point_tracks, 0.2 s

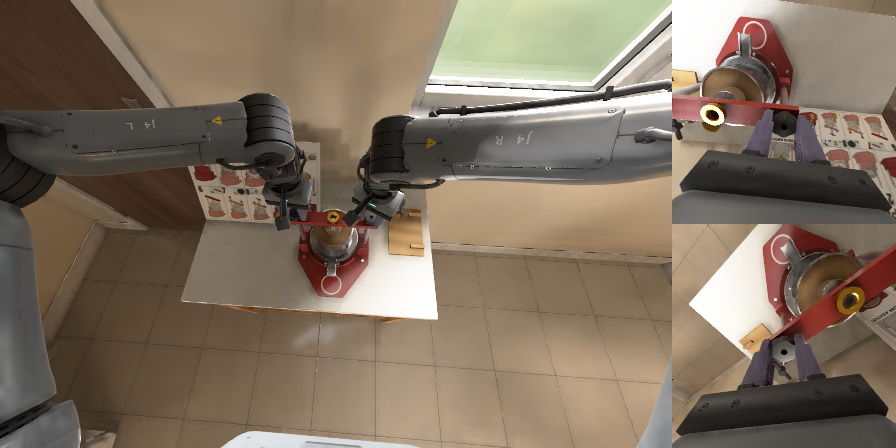R 88 -15 598, 0 41 91, -85 -48 22, 31. L -102 -28 603, 0 41 91, -99 -14 6, 31. Base. Head 4 66. Camera 802, 0 -41 -91
0: (378.0, 191.5, 0.488)
1: (379.3, 221.9, 0.592)
2: (361.3, 212.1, 0.603)
10: (285.6, 185.6, 0.493)
11: (284.5, 210.5, 0.604)
12: (304.6, 213.3, 0.601)
base: (0.000, 0.000, 0.000)
head: (0.070, 1.151)

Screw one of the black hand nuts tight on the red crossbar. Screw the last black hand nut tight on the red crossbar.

0: (378.0, 191.4, 0.488)
1: (373.0, 219.6, 0.595)
2: (367.3, 214.2, 0.601)
10: (285.6, 186.3, 0.494)
11: (291.1, 210.9, 0.605)
12: (298.1, 214.0, 0.601)
